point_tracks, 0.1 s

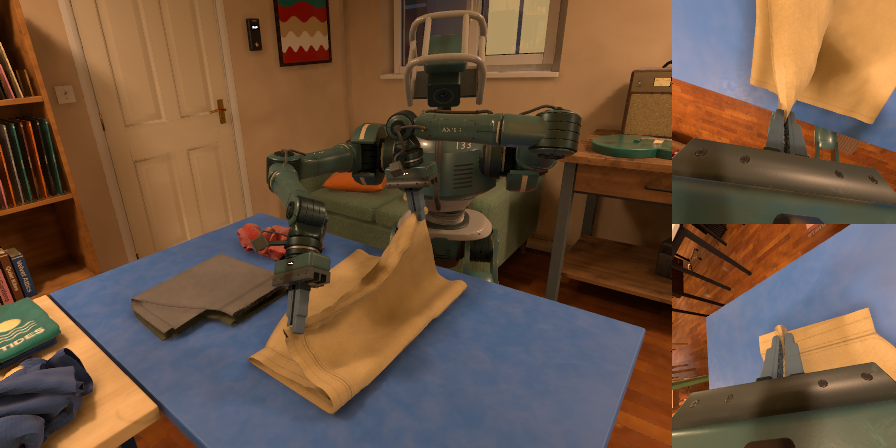R -69 176 726, -6 93 -36, -67 22 71, 5. L 192 -21 987, 22 93 29, -75 -3 66, 3. Base. Camera 1311, -6 -93 -37
0: (301.2, 258.4, 0.768)
1: (299.1, 325.5, 0.717)
2: (290.4, 326.3, 0.735)
10: (408.5, 164.0, 0.953)
11: (413.0, 214.1, 0.995)
12: (421.8, 214.2, 0.979)
base: (0.000, 0.000, 0.000)

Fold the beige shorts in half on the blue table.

0: (314.3, 262.0, 0.753)
1: (315.7, 330.6, 0.701)
2: (305.5, 331.7, 0.719)
10: (415.2, 164.5, 0.946)
11: (420.4, 214.8, 0.988)
12: (428.2, 214.8, 0.975)
base: (0.000, -0.003, -0.036)
